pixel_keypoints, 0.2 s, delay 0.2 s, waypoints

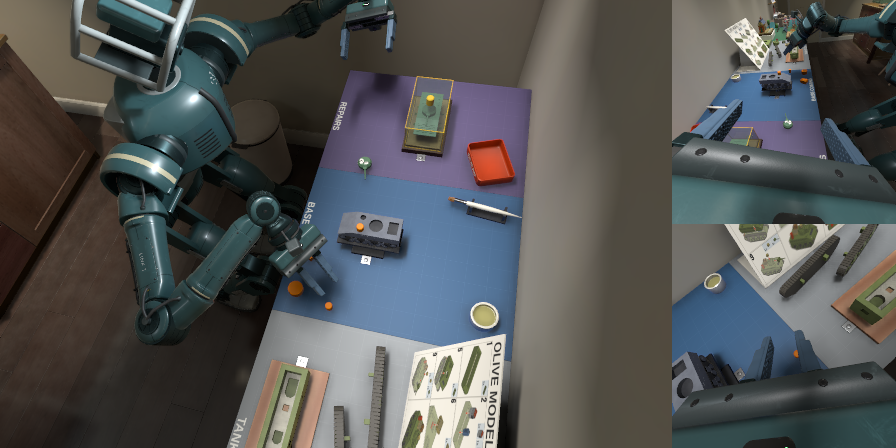R -22 124 992, 58 75 32, -69 66 -28, 31. L 74 -427 1160, -10 98 -15, -88 -1 47, 110. Base. Camera 1849, -9 -49 -87

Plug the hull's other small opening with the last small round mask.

R462545556498600549480620553 L533173500 B500500500
